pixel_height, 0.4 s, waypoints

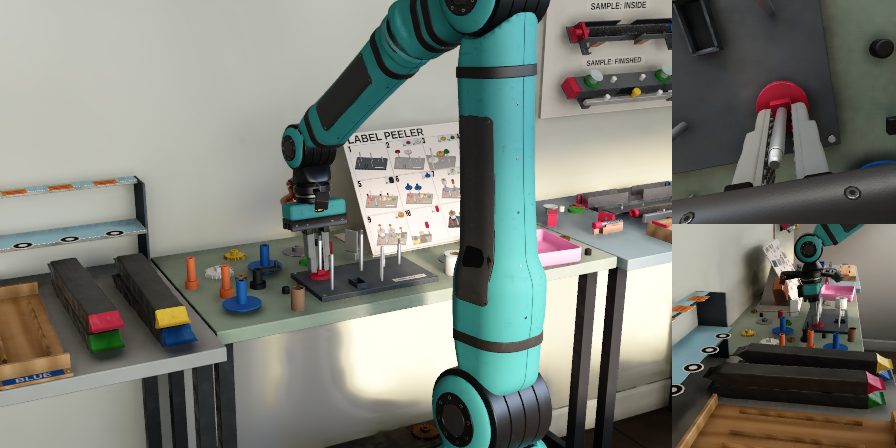R -37 537 1544, 6 99 -12, -90 1 -44, 14. Camera 568, 0 28 96, 100 1 0

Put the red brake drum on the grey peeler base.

R317264031500500500515
